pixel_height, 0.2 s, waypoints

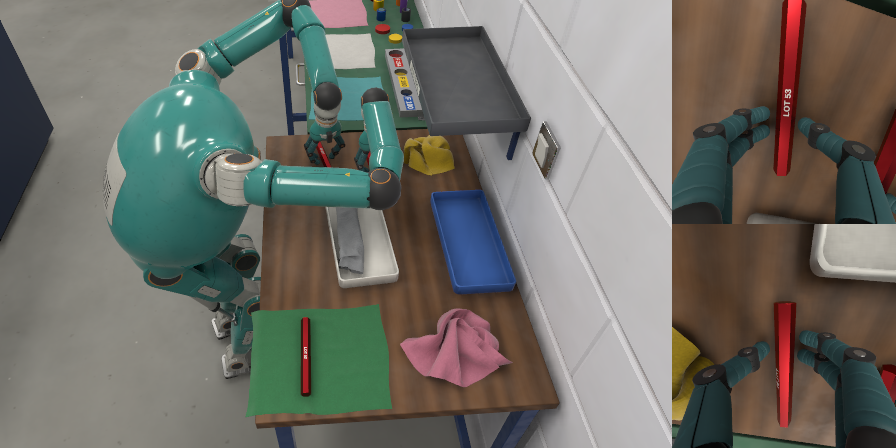R 104 1027 1155, 5 100 0, -96 5 -26, 31, tips 0 -25 146, 12 25 146, -12 22 146. L -45 1025 1215, -7 99 14, 95 2 30, 31, tips 0 24 145, 12 -23 146, -12 -24 147. Base. Camera 1045, -1 74 68, 100 1 0

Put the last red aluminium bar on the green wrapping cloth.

R374168017500501500501t500500500i500502500m500502501 L323155020498501499499t500500500i500499500m500500500 B500500500
